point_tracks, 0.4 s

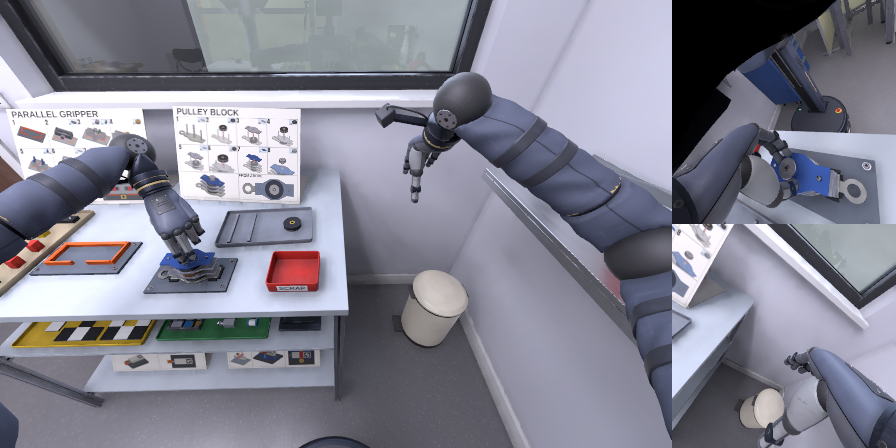R 172 -95 544, 0 75 66, 11 -66 74, 96, tips 15 -12 123, 21 106 124, 4 106 125, -13 107 122, -28 104 102. L -342 62 538, 1 75 66, -67 -49 56, 32, tips 15 -23 125, 24 -70 126, 6 -70 125, -10 -40 66, -21 -39 59. Base. Camera 493, 0 -75 -66
0: (423.4, 128.0, 0.464)
1: (414.0, 196.0, 0.501)
2: (407.4, 168.9, 0.587)
3: (0.015, -0.012, 0.123)
4: (0.021, 0.106, 0.124)
5: (0.004, 0.106, 0.125)
6: (-0.013, 0.107, 0.122)
7: (-0.028, 0.104, 0.102)
10: (156.1, 208.7, 0.458)
11: (179.9, 244.5, 0.552)
12: (187.0, 257.2, 0.523)
13: (0.015, -0.023, 0.125)
14: (0.024, -0.070, 0.126)
15: (0.006, -0.070, 0.125)
16: (-0.010, -0.040, 0.066)
17: (-0.021, -0.039, 0.059)
base: (0.000, 0.000, 0.000)

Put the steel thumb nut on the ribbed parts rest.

0: (423.4, 127.9, 0.463)
1: (414.0, 196.0, 0.500)
2: (407.4, 168.8, 0.586)
10: (156.1, 209.0, 0.458)
11: (179.3, 244.7, 0.552)
12: (186.2, 257.6, 0.523)
16: (-0.010, -0.040, 0.065)
